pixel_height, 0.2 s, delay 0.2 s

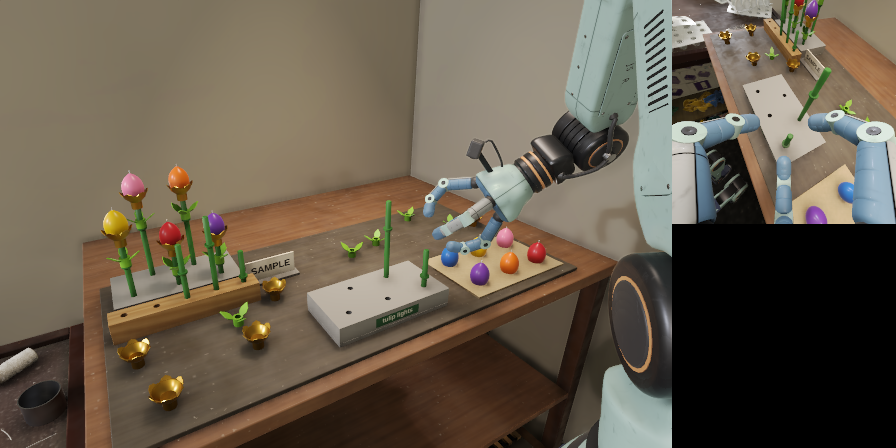R 161 295 617, -80 60 5, 28 29 92, 60, tips 0 -38 139, 33 19 139, -33 19 139. Base. Camera 452, -1 41 91, 100 2 0

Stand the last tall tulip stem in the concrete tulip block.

R429221174517484475501t500500500i500500500m500500500
